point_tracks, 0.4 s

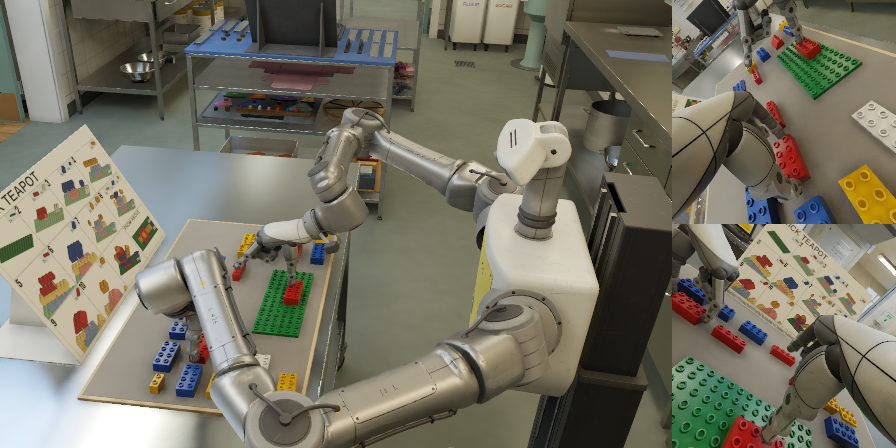R -152 105 1369, -34 80 50, -94 -34 -9, 73, tips 9 -10 133, 16 111 134, 7 47 80, -11 44 71. L -255 228 1236, -3 87 50, -16 48 -86, 40, tips 12 -11 134, 17 -85 135, 7 -49 67, -11 -47 60. Base. Camera 1702, 3 -87 -50
0: (280.3, 227.6, 1.309)
1: (284.3, 279.5, 1.373)
2: (243.0, 265.1, 1.364)
3: (0.009, -0.010, 0.133)
4: (0.016, 0.111, 0.134)
5: (0.007, 0.047, 0.080)
6: (-0.011, 0.044, 0.071)
10: (198.5, 290.7, 1.177)
11: (197.6, 351.6, 1.211)
12: (208.2, 331.6, 1.262)
13: (0.012, -0.011, 0.134)
14: (0.017, -0.085, 0.135)
15: (0.007, -0.049, 0.067)
16: (-0.011, -0.047, 0.060)
base: (0.000, 0.000, 0.000)

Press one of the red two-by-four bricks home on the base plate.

0: (278.9, 233.7, 1.320)
1: (283.0, 284.9, 1.383)
2: (242.0, 270.6, 1.375)
3: (0.008, -0.010, 0.133)
4: (0.016, 0.112, 0.135)
5: (0.007, 0.047, 0.079)
6: (-0.011, 0.044, 0.072)
10: (198.6, 290.8, 1.177)
11: (199.1, 349.0, 1.217)
12: (207.0, 334.1, 1.256)
13: (0.014, -0.030, 0.132)
14: (0.018, -0.068, 0.132)
15: (0.007, -0.048, 0.068)
base: (0.000, 0.000, -0.001)
